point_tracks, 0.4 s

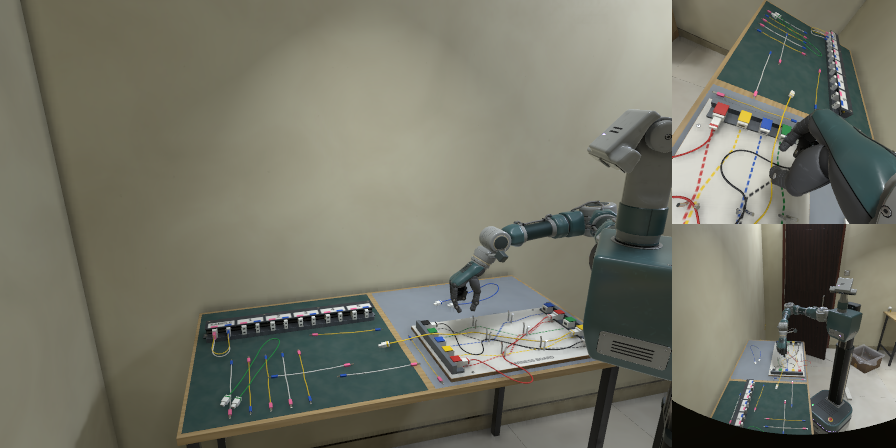R 391 252 1258, 12 98 14, -99 11 4, 13, tips 16 27 124, 15 67 125, 7 43 74, -10 40 66, -21 39 60. Base. Camera 745, -2 -96 -29
0: (461.8, 268.1, 1.241)
1: (470.2, 306.1, 1.258)
2: (459.3, 307.2, 1.259)
3: (0.016, 0.027, 0.124)
4: (0.015, 0.067, 0.125)
5: (0.007, 0.043, 0.074)
6: (-0.010, 0.040, 0.066)
7: (-0.021, 0.039, 0.060)
base: (0.000, 0.000, 0.000)

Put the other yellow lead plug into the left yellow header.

0: (434.8, 270.3, 1.237)
1: (440.2, 309.5, 1.249)
2: (429.6, 307.8, 1.266)
5: (0.006, 0.044, 0.073)
7: (-0.021, 0.039, 0.059)
